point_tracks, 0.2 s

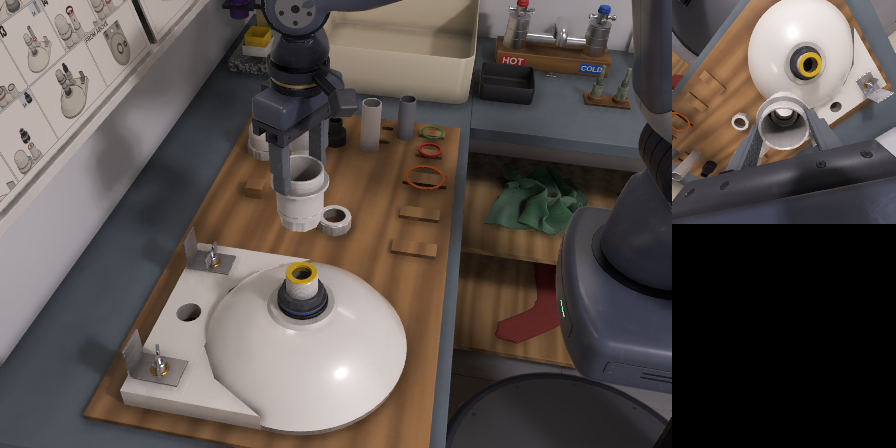R -45 -66 823, -2 76 65, -59 52 -62, 59. Base. Camera 1494, 2 -76 -65
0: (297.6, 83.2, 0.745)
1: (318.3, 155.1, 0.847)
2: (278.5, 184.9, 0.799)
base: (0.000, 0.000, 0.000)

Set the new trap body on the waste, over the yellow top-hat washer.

0: (318.8, 89.5, 0.706)
1: (335.1, 164.8, 0.807)
2: (300.3, 194.8, 0.762)
